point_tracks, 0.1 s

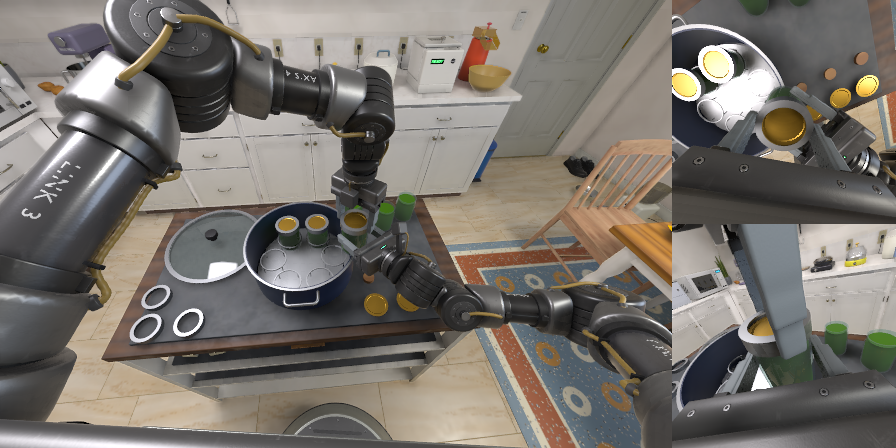R 47 22 622, -56 -45 70, 82 -42 39, 69. L 47 -10 587, 0 68 74, 82 42 -39, 72. Camera 684, 0 -68 -73
0: (386.9, 257.3, 0.538)
1: (339.4, 239.4, 0.605)
2: (366.9, 224.2, 0.639)
10: (357.9, 178.5, 0.499)
11: (371.3, 227.2, 0.569)
12: (338.7, 211.3, 0.605)

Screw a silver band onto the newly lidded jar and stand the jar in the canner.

0: (393.6, 252.2, 0.545)
1: (343.1, 239.7, 0.601)
2: (364.0, 222.9, 0.638)
10: (359.0, 179.7, 0.500)
11: (363.7, 231.6, 0.563)
12: (347.0, 209.1, 0.613)
